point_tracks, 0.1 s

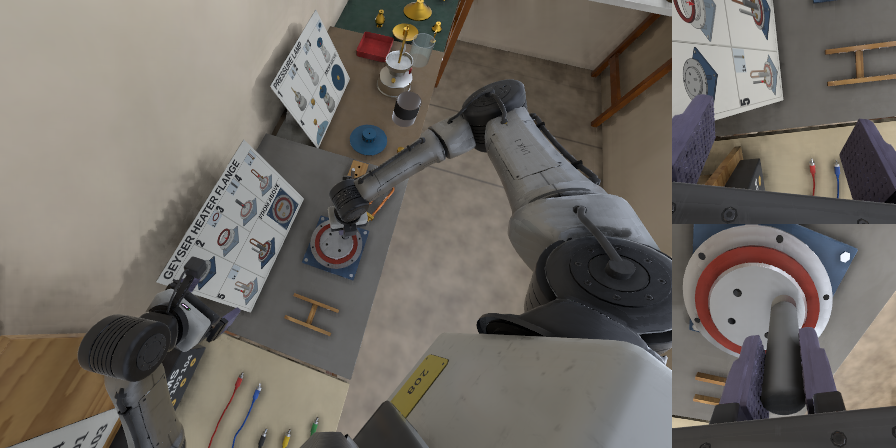R 30 8 762, 0 36 93, 98 -16 6, 24. L -247 153 520, 17 -5 98, 80 59 -11, 94. Base. Head -44 69. Camera 1684, 0 -36 -93
0: (347.1, 209.0, 0.650)
1: (337.8, 227.2, 0.761)
2: (352.9, 224.7, 0.764)
10: (159.8, 327.4, 0.402)
11: (231.9, 318.4, 0.514)
12: (188.4, 282.7, 0.526)
base: (0.000, 0.000, 0.000)
head: (-0.776, 1.199)

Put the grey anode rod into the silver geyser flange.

0: (347.0, 209.3, 0.652)
1: (341.9, 226.3, 0.764)
2: (348.8, 226.1, 0.764)
10: (159.9, 327.3, 0.402)
11: (231.9, 318.4, 0.514)
12: (188.5, 282.6, 0.526)
